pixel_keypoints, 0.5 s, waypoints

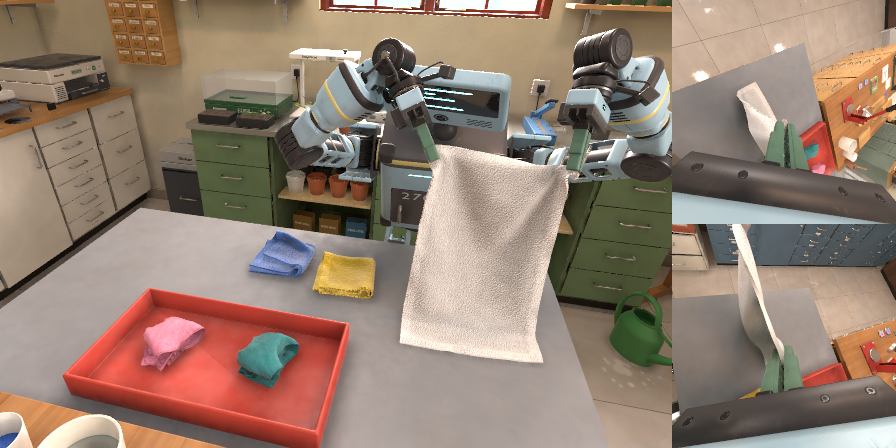R 190 -135 811, 36 93 -7, -30 4 -95, 3. L 436 -108 753, -23 97 2, -67 -14 -73, 4. Base. Camera 1476, 2 -86 -50

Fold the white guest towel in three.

R571332542594411556593411564 L742333546723425568726427561
